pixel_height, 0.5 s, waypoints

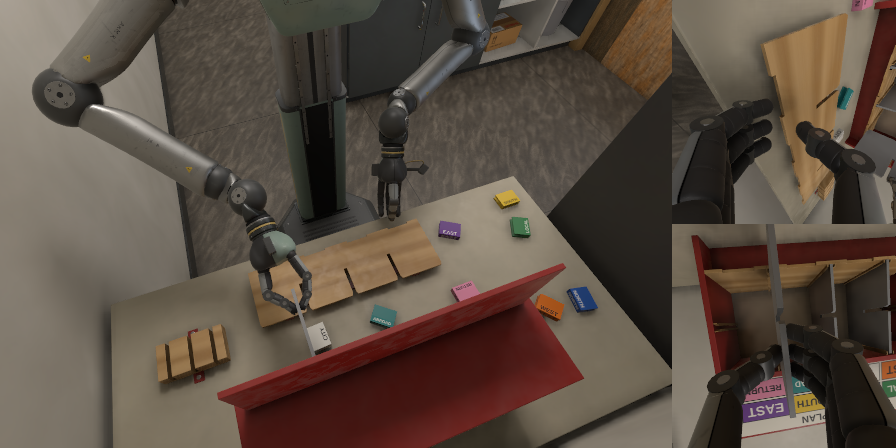R -91 655 233, 43 34 -83, 89 -4 45, 0, tips 0 -9 144, 23 9 146, 0 9 147, -23 9 146. L 129 800 538, -1 73 -68, 0 -68 -73, 23, tips 0 22 145, 23 -20 146, 0 -20 146, -23 -20 146. Base. Camera 858, -2 85 53, 100 2 0

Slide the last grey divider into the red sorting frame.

R308343201500500500499t500521488i500489495m500488495r500489495 L390212059500500500501t500500500i500500500m500500500r500500500 B500500500
